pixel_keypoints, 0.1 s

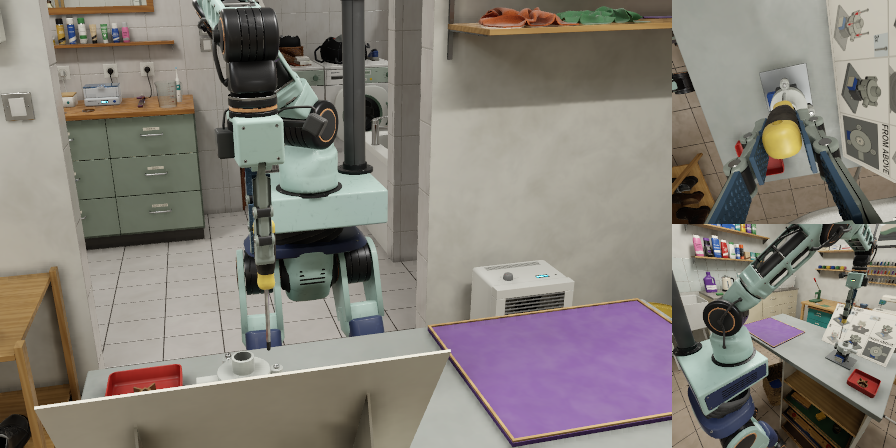R -104 27 927, 2 94 34, 28 32 -91, 31. Base. Camera 636, -2 -94 -34

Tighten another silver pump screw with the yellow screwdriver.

R400390498403513482409518515 B500500500
